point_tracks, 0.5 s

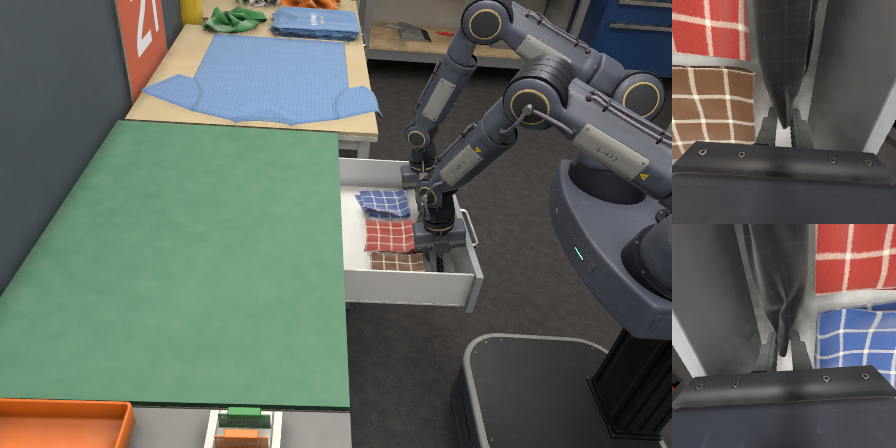R 237 -48 1410, 14 78 61, -99 10 10, 16. L 240 99 1223, 14 78 60, 99 -10 -10, 16. Base. Camera 1443, 7 -79 -61
0: (422.1, 166.8, 1.337)
1: (430.5, 204.1, 1.409)
2: (417.0, 205.5, 1.412)
10: (437.6, 225.3, 1.150)
11: (446.6, 265.1, 1.221)
12: (430.9, 266.6, 1.224)
base: (0.000, 0.000, 0.000)

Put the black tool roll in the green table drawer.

0: (421.1, 153.7, 1.346)
1: (429.4, 191.5, 1.418)
2: (415.9, 192.8, 1.421)
10: (440.0, 225.6, 1.115)
11: (448.9, 266.7, 1.185)
12: (432.8, 268.2, 1.189)
